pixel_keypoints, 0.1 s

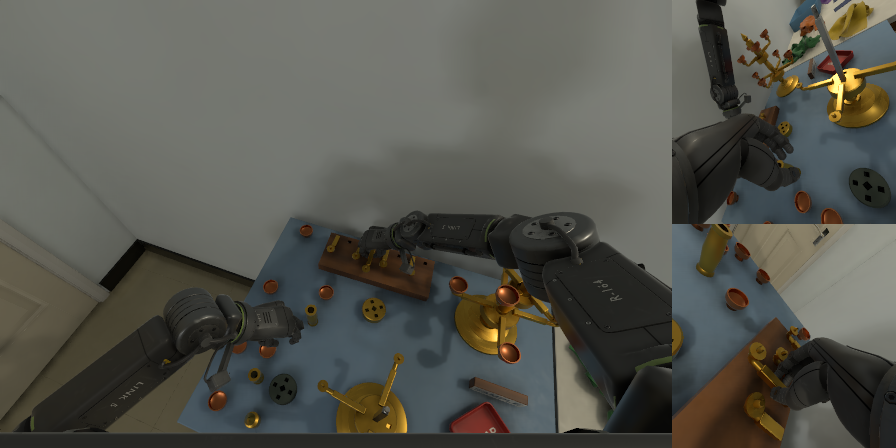R 96 82 848, 4 47 88, -95 -26 18, 8, tips 13 30 104, 20 50 105, 5 50 105, -8 34 52, -17 34 47. L -99 218 592, 0 58 81, -94 28 -20, 18, tips 12 -24 105, 20 -55 106, 5 -54 106, -9 -34 55, -18 -33 50. Base. Head 0 54. Camera 790, 0 -58 -81

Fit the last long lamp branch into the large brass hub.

R538509478539540482531538480t501512496i499495498m500494498r500500498l500500499 L436639500436677499457665501t500501500i500500500m500500500r500500499l501500500 B500500500 E501500
